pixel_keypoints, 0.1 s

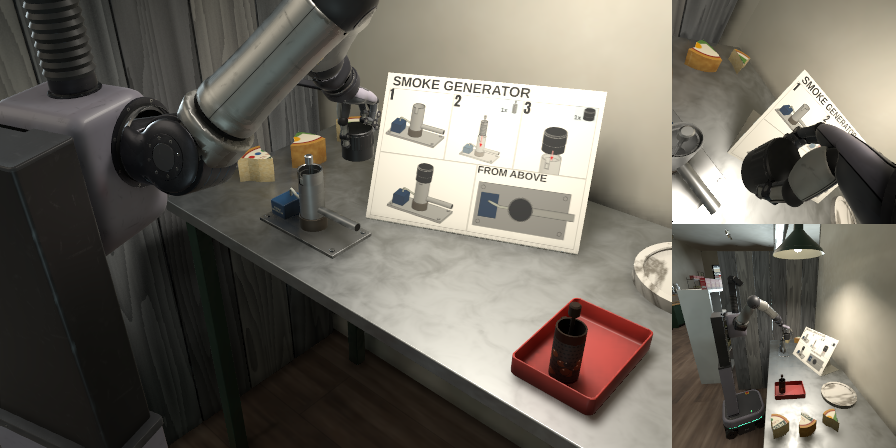R 38 -160 1196, 5 85 53, 63 -44 64, 50, tips 12 8 105, 20 71 105, 4 71 105, -9 36 47. Base. Camera 1563, -5 -85 -52

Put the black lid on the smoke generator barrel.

R489269522484371523499355518t504545484i498474495m500475493r500500500 B500500500
